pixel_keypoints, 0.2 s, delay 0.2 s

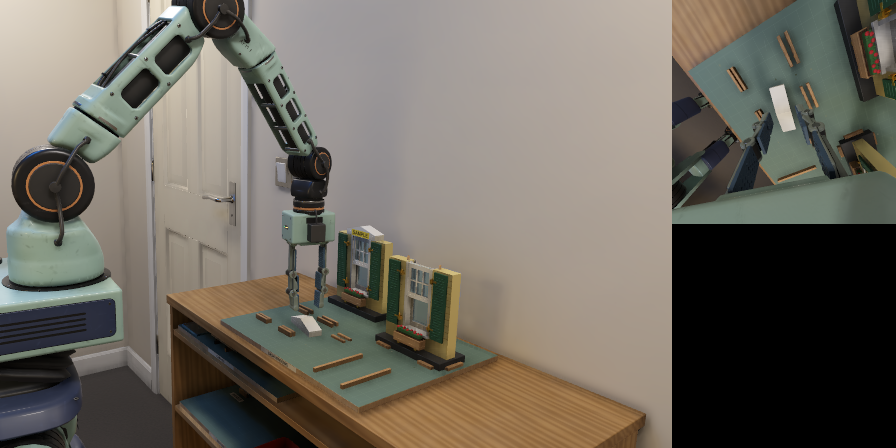R -61 153 1194, -3 98 18, 90 -5 44, 42. Base. Camera 451, 3 -98 -18

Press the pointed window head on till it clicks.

R471527500456614500484609500 B500500500
